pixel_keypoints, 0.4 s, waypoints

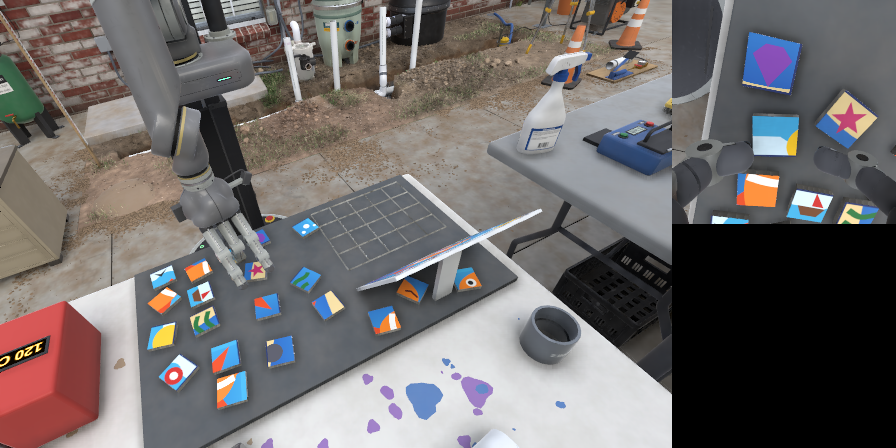R -236 52 749, 11 74 66, 64 45 -62, 49, tips 0 -37 159, 30 125 157, 0 35 161, -30 125 157. Base. Camera 590, -8 -72 -69

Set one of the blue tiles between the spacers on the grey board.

R379491542389537540404562536t500499501i500500499m500501500r500500499
